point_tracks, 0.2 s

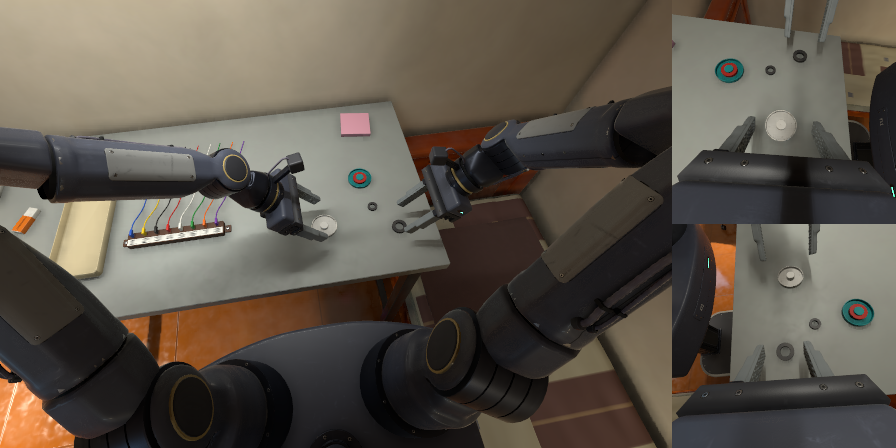R 148 -19 682, -61 47 63, -14 -85 50, 55. L -39 -14 678, 63 28 73, 19 85 -49, 81. Camera 634, 0 -50 -87
0: (455.8, 181.6, 0.606)
1: (411.3, 229.3, 0.664)
2: (402.3, 198.7, 0.701)
10: (271.0, 196.2, 0.591)
11: (319.9, 237.7, 0.653)
12: (312.1, 196.3, 0.703)

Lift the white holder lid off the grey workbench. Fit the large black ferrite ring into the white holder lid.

0: (455.2, 181.9, 0.608)
1: (411.2, 229.6, 0.665)
2: (401.5, 199.1, 0.702)
10: (271.3, 196.7, 0.593)
11: (320.0, 238.3, 0.654)
12: (313.2, 196.6, 0.704)
